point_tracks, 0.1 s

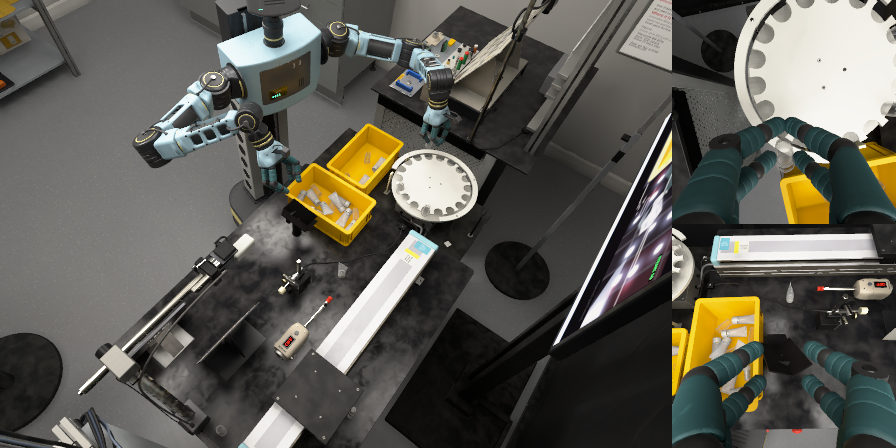R -140 -117 1297, 41 75 53, -61 65 -45, 36, tips 19 -26 131, 19 26 131, -19 26 131, -19 -26 131. L 336 -286 1513, 11 67 74, -75 54 -38, 0, tips 19 7 131, 19 -6 131, -19 -15 131, -19 17 131. Base. Camera 2110, 5 -53 -85
0: (266.7, 148.1, 1.234)
1: (293.1, 176.9, 1.310)
2: (280.4, 188.6, 1.285)
3: (0.019, -0.026, 0.131)
4: (0.019, 0.026, 0.131)
5: (-0.019, 0.026, 0.131)
6: (-0.019, -0.026, 0.131)
10: (436.6, 107.9, 1.424)
11: (432.4, 139.8, 1.509)
12: (436.4, 137.0, 1.516)
13: (0.019, 0.007, 0.131)
14: (0.019, -0.006, 0.131)
15: (-0.019, -0.015, 0.131)
16: (-0.019, 0.017, 0.131)
base: (0.000, 0.000, 0.000)

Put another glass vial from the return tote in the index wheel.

0: (266.7, 148.1, 1.234)
1: (293.2, 176.8, 1.310)
2: (280.4, 188.6, 1.285)
3: (0.019, -0.027, 0.131)
10: (437.3, 115.0, 1.442)
11: (434.4, 146.1, 1.526)
12: (438.0, 143.0, 1.534)
13: (0.019, 0.005, 0.130)
14: (0.019, -0.002, 0.129)
15: (-0.019, -0.011, 0.130)
16: (-0.019, 0.012, 0.130)
